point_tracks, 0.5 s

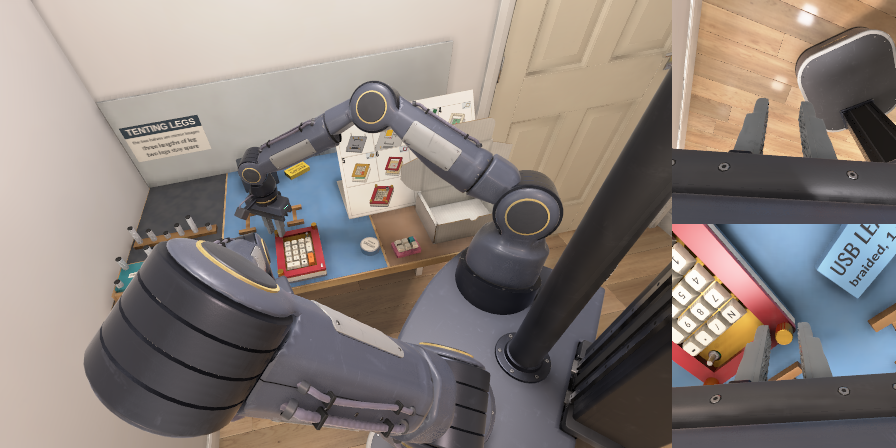R -168 18 964, 10 69 71, -91 -23 35, 24. L -120 208 678, 10 70 71, 90 -37 24, 27. Base. Camera 1590, -10 -70 -71
0: (265.0, 197.6, 0.879)
1: (282.1, 231.4, 0.956)
2: (268.7, 227.7, 0.972)
10: (258.4, 295.4, 0.592)
11: (285.3, 323.3, 0.683)
12: (262.7, 333.9, 0.672)
base: (0.000, 0.000, 0.000)

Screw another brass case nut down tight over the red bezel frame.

0: (264.9, 197.5, 0.879)
1: (280.1, 229.4, 0.962)
2: (270.6, 229.5, 0.966)
10: (258.5, 295.4, 0.592)
11: (285.3, 323.3, 0.683)
12: (262.8, 334.0, 0.672)
